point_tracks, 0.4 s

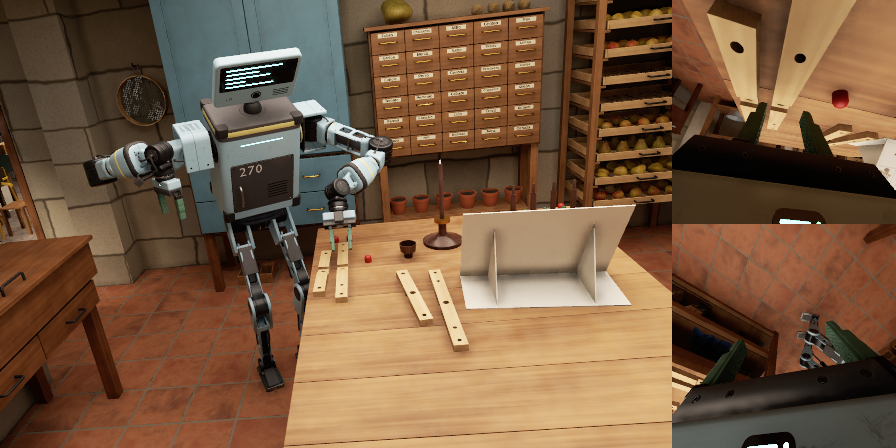R -554 -38 1750, 11 93 36, -71 -18 68, 110. L 19 77 1741, 7 95 -32, 99 -10 -6, 47. Base. Camera 1567, -11 -93 -36
0: (164.4, 178.1, 1.706)
1: (182.1, 215.1, 1.705)
2: (163.3, 208.7, 1.794)
10: (338.0, 212.6, 1.779)
11: (350.5, 244.9, 1.739)
12: (330.9, 246.8, 1.743)
base: (0.000, 0.000, 0.000)

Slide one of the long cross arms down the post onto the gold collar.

0: (164.3, 178.2, 1.706)
1: (182.0, 215.2, 1.705)
2: (163.2, 208.7, 1.794)
10: (338.1, 219.3, 1.780)
11: (350.6, 251.7, 1.739)
12: (330.9, 253.5, 1.743)
